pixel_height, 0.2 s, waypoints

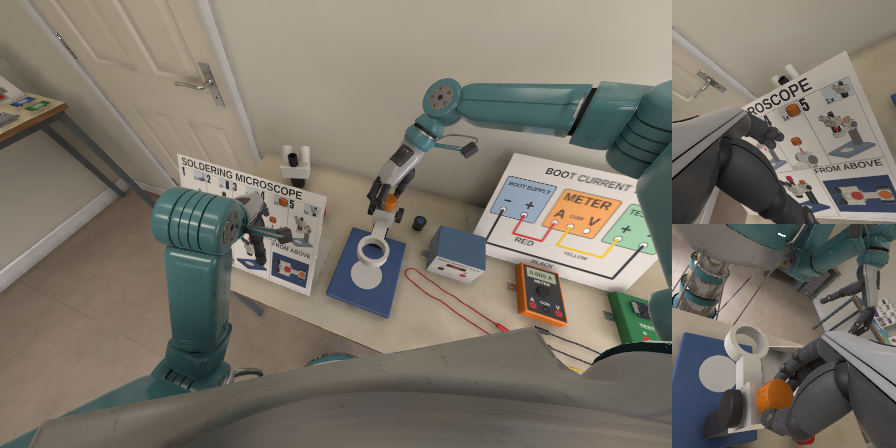R 127 417 361, 1 100 0, -85 1 -53, 29, tips 14 25 124, 21 69 125, 4 68 125. L -154 402 254, 0 100 0, 16 0 -99, 96, tips 15 12 123, 21 -106 124, 4 -106 125. Base. Camera 645, 0 82 57, 100 0 0

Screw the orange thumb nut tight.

R388199229501584500485t504526491i499481494m500491497 L262233243500500500500 B499500500
